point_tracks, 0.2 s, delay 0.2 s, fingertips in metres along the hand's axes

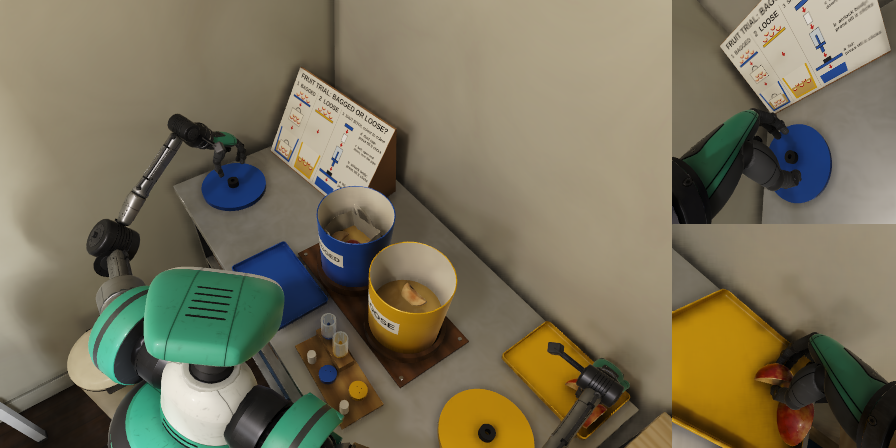R 573 374 1128, 2 66 75, 78 -48 40, 30, tips 15 23 124, 24 69 126, 7 68 125, -10 40 61, -21 40 55. L -305 -168 1424, 0 65 76, -60 60 -52, 60, tips 15 -9 124, 24 -84 125, 6 -84 125, -10 -40 66, -21 -40 59. Base. Camera 1898, 0 -65 -76
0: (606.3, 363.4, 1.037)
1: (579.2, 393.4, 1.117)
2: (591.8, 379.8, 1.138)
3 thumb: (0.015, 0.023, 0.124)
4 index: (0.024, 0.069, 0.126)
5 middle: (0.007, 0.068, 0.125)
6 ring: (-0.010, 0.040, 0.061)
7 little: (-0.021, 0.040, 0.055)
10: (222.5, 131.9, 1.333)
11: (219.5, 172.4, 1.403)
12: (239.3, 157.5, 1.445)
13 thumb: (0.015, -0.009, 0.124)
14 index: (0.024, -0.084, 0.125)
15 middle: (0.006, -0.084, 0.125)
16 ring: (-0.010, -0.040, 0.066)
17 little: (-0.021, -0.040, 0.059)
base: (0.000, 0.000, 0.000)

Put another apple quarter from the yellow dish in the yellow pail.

0: (610.3, 356.3, 1.017)
1: (584.3, 385.3, 1.100)
2: (593.3, 375.7, 1.114)
3 thumb: (0.017, 0.040, 0.120)
4 index: (0.023, 0.059, 0.124)
5 middle: (0.006, 0.060, 0.122)
6 ring: (-0.010, 0.041, 0.057)
7 little: (-0.021, 0.041, 0.052)
10: (222.6, 131.9, 1.333)
11: (219.6, 172.4, 1.403)
12: (239.4, 157.5, 1.445)
15 middle: (0.006, -0.085, 0.125)
